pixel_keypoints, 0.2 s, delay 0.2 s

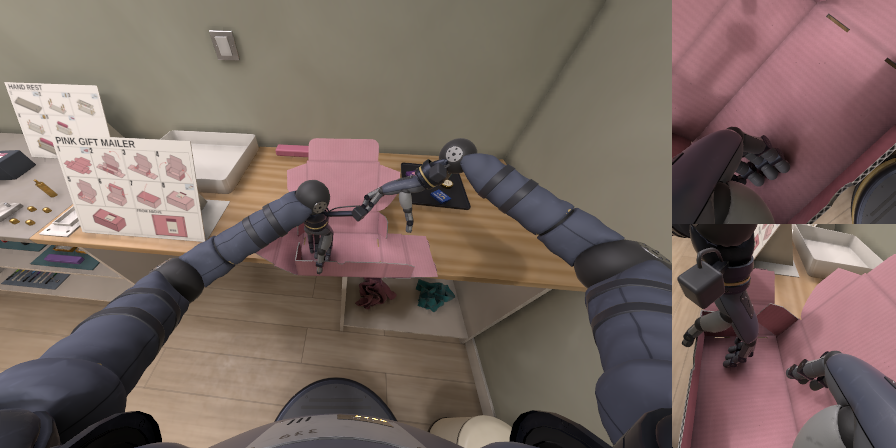R 133 -10 601, -17 87 47, -85 -36 37, 96, tips 15 -17 120, 21 109 123, 4 112 122, -12 112 118, -28 110 99. L -37 107 624, -9 96 26, -15 24 -96, 63, tips 15 -7 124, 21 -84 126, 4 -86 125, -13 -87 122, -27 -89 109. Base. Head 0 49. Camera 1375, 0 -66 -75

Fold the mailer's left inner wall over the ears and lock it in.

R587423527580501463549470523t500500500i500504498m500500500r500500500l500500500 L490498518483569505489550517t500493500i501486498m500495501l500500500 B500500500
